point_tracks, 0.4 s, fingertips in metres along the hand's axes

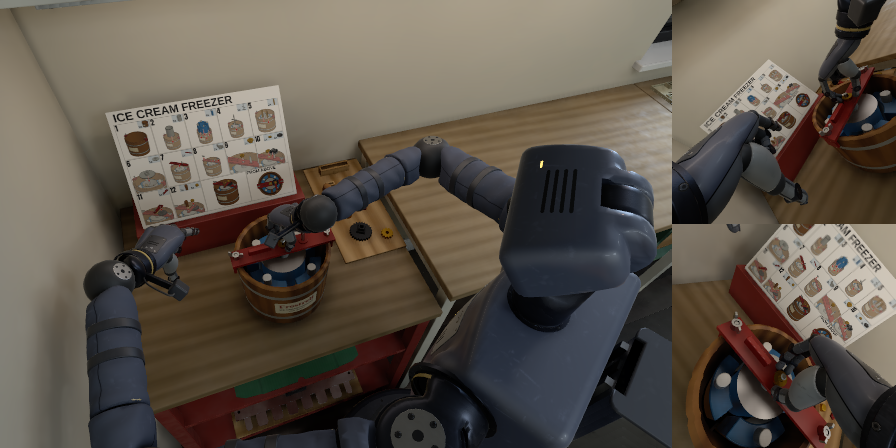R -127 43 1038, -7 62 78, -65 -62 44, 24, tips 15 28 125, 24 66 125, 6 67 125, -10 43 56, -22 41 51. L -313 66 904, 3 33 94, -25 92 -31, 68, tips 15 10 123, 15 -103 124, 6 -43 75, -10 -41 66, -22 -40 59. Base. Camera 1063, 6 -62 -78
0: (280.7, 208.5, 0.945)
1: (287.6, 247.0, 1.029)
2: (276.6, 235.3, 1.048)
3 thumb: (0.015, 0.028, 0.125)
4 index: (0.024, 0.066, 0.125)
5 middle: (0.006, 0.067, 0.125)
6 ring: (-0.010, 0.043, 0.056)
7 little: (-0.022, 0.041, 0.051)
10: (161.4, 237.4, 0.791)
11: (176.9, 274.9, 0.890)
12: (192.2, 235.1, 0.918)
13 thumb: (0.015, 0.010, 0.123)
14 index: (0.015, -0.103, 0.124)
15 middle: (0.006, -0.043, 0.075)
16 ring: (-0.010, -0.041, 0.066)
17 little: (-0.022, -0.040, 0.059)
base: (0.000, 0.000, 0.000)

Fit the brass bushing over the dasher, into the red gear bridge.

0: (280.7, 208.4, 0.945)
1: (288.4, 247.7, 1.027)
2: (275.9, 234.4, 1.049)
3 thumb: (0.015, 0.024, 0.124)
4 index: (0.024, 0.069, 0.125)
5 middle: (0.006, 0.070, 0.125)
6 ring: (-0.010, 0.041, 0.064)
7 little: (-0.022, 0.040, 0.056)
10: (161.6, 237.3, 0.791)
11: (177.0, 274.8, 0.890)
12: (192.3, 235.0, 0.918)
13 thumb: (0.015, 0.009, 0.124)
